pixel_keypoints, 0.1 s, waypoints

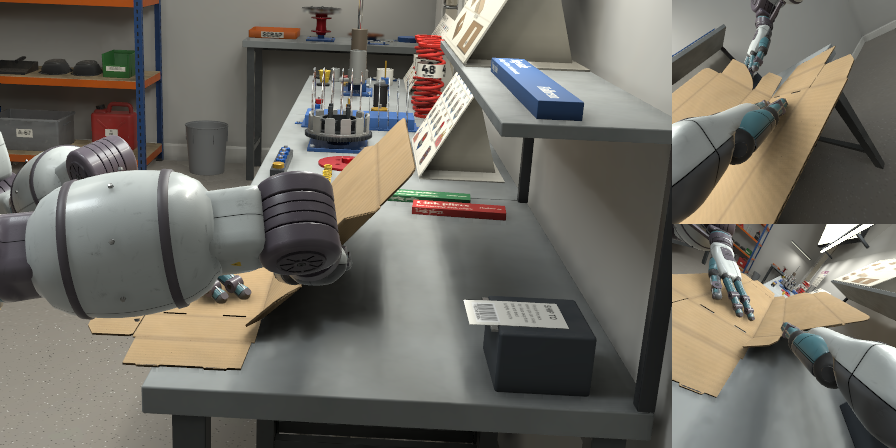R -22 136 1099, 9 87 48, 16 -49 86, 32, tips 71 128 92, 35 170 128, 7 191 124. L -238 126 1358, 22 94 25, -77 1 64, 37, tips 72 -128 92, 38 -179 117, 5 -191 124. Base. Camera 1221, 4 -96 -29

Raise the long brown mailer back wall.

R446513492452659492461619496t501500500i503509487m499499502 L326531500331635504350642511t500500501i502515515m506521520 B500500500
